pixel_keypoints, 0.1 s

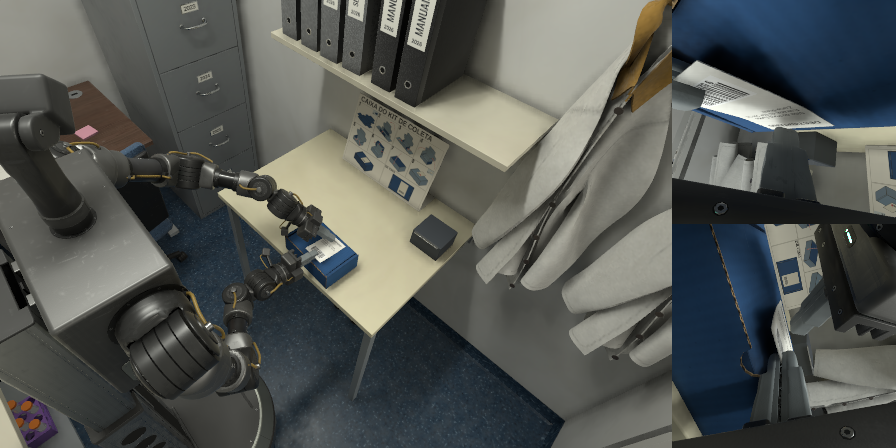R -73 100 1279, 73 -39 56, 16 -70 -70, 0. L -17 46 1311, 72 52 45, 14 -76 64, 0. Base. Camera 1138, 5 -64 -77

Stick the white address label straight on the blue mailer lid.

R447569500476548503477539498 L467494506494518505494524505 B500500500
